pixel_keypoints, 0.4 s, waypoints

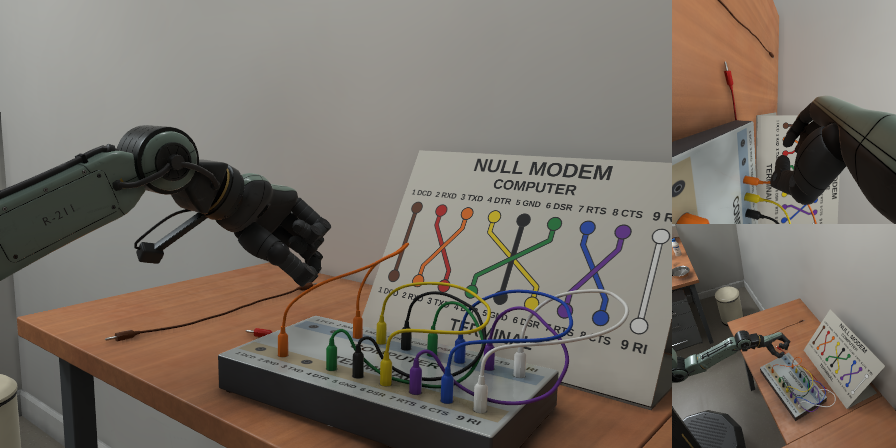R -20 65 857, 74 66 8, 11 -25 96, 7, tips 22 38 129, 24 75 131, 8 53 90, -13 48 79. Base. Camera 326, 0 -99 -17

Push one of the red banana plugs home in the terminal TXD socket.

R434463526467590533474579536t500500500i500500500m500499500r500500500 B500500500
